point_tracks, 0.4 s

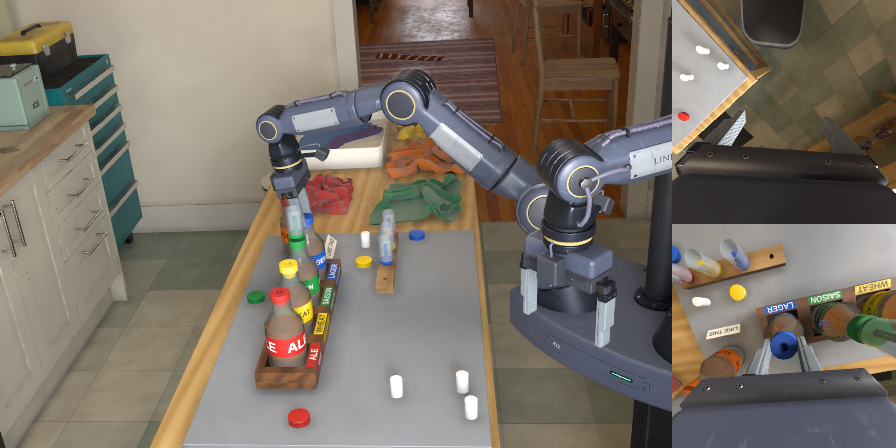R -72 -15 1846, 25 89 38, -24 44 -87, 36. L 317 133 1142, 9 90 43, 63 29 -72, 110. Base. Camera 1829, -9 -90 -43
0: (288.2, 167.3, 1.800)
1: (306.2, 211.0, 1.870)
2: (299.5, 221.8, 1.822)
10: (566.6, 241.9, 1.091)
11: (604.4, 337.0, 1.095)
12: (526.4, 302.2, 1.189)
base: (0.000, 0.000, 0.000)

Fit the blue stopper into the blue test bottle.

0: (288.1, 167.7, 1.801)
1: (307.2, 209.8, 1.878)
2: (298.3, 223.9, 1.815)
10: (566.8, 242.1, 1.091)
11: (604.5, 337.3, 1.095)
12: (526.5, 302.3, 1.189)
base: (0.000, 0.000, 0.001)
